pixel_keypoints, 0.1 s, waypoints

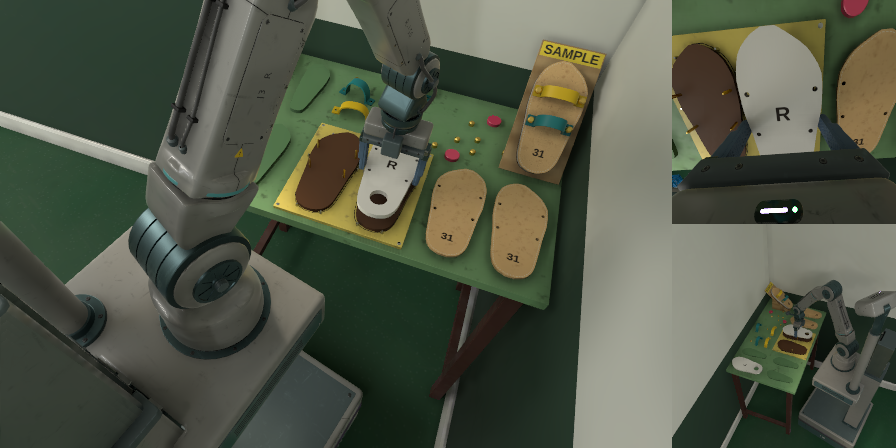R 103 -104 856, -4 58 81, 94 31 -17, 96. Base. Camera 700, 3 -58 -82

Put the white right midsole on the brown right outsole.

R561352508526410506578434509 B500500501
